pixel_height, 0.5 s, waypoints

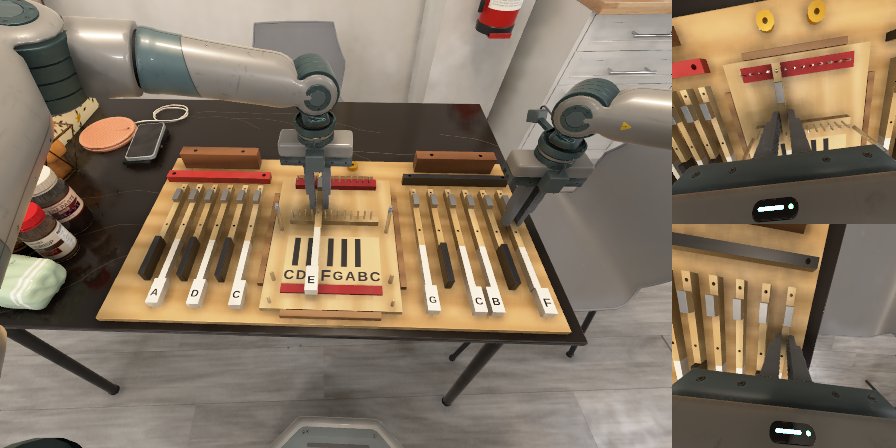R 375 529 437, 0 100 -1, 100 0 -4, 11. L -36 508 468, 0 100 0, 100 0 -3, 16. Base. Head 2 51. Camera 565, 0 78 62, 100 0 0

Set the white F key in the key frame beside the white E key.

R510198094500500500489 L312188094 B500500500
